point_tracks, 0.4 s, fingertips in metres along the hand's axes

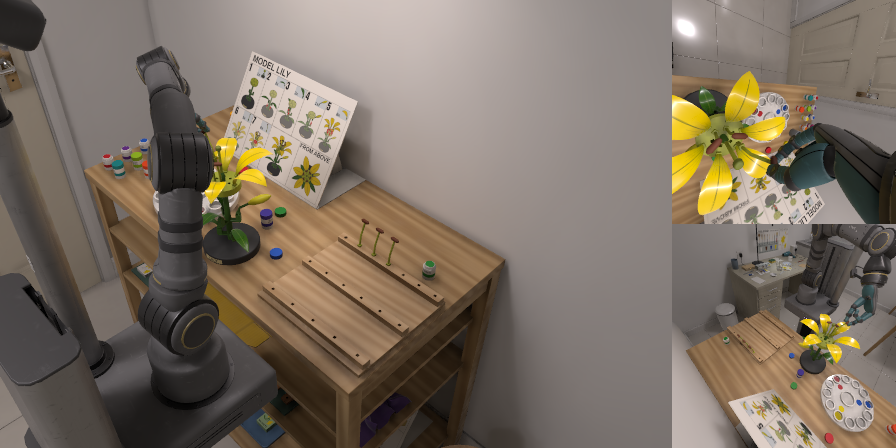R -284 -210 1335, 66 29 69, -74 10 66, 0, tips 19 35 104, 19 52 106, 5 28 64. Base. Camera 1022, 0 -77 -64
0: (155.6, 101.8, 1.252)
1: (206.2, 124.8, 1.328)
2: (200.6, 126.6, 1.342)
3 thumb: (0.019, 0.035, 0.104)
4 index: (0.019, 0.052, 0.106)
5 middle: (0.005, 0.028, 0.064)
base: (0.000, 0.000, 0.000)

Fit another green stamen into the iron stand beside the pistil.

0: (158.5, 113.7, 1.269)
1: (208.1, 135.8, 1.346)
2: (202.6, 137.5, 1.359)
3 thumb: (0.019, 0.042, 0.101)
4 index: (0.019, 0.046, 0.104)
5 middle: (0.005, 0.029, 0.064)
